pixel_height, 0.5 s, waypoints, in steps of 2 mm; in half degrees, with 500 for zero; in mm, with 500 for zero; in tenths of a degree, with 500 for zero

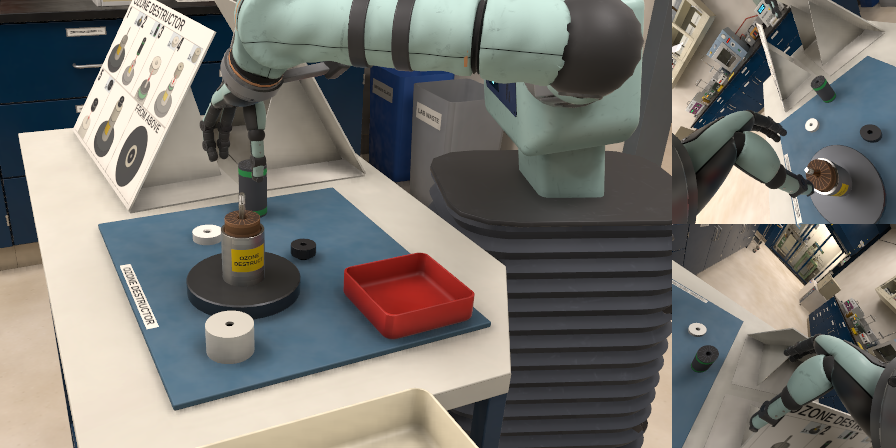R -81 227 1117, 0 100 0, -100 0 -6, 81, tips 13 -10 103, 18 89 104, 3 90 105. L -105 306 798, 0 100 1, 63 1 -77, 68, tips 13 1 105, 18 -79 105, 3 -80 105. Base. Camera 1341, 1 43 90, 100 -3 0

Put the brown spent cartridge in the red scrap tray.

R276036557500500500500 L241169514500500499499t500500500i500500500m500500501 B500500500
